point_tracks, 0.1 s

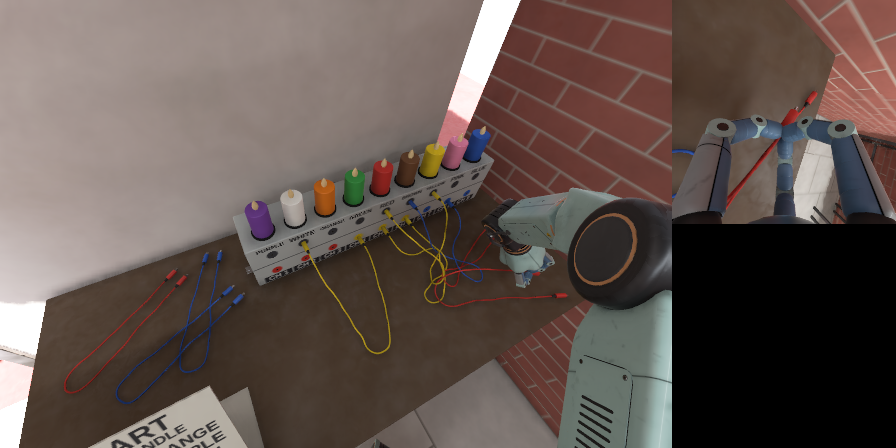R 516 129 729, 61 53 59, 32 52 -79, 1, tips 0 -10 133, 5 3 130, -8 6 133. Base. Head 30 51. Camera 714, 0 -63 -78
0: (519.0, 250.0, 0.658)
1: (524.9, 268.7, 0.737)
2: (531.9, 273.9, 0.720)
3: (0.000, -0.010, 0.133)
4: (0.005, 0.003, 0.130)
5: (-0.008, 0.006, 0.133)
base: (0.000, 0.000, 0.000)
head: (0.530, 0.890)

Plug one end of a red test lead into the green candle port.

0: (524.8, 242.3, 0.623)
1: (531.2, 260.4, 0.704)
2: (538.4, 265.4, 0.688)
3: (0.000, 0.001, 0.125)
4: (-0.006, -0.003, 0.122)
5: (0.005, -0.003, 0.121)
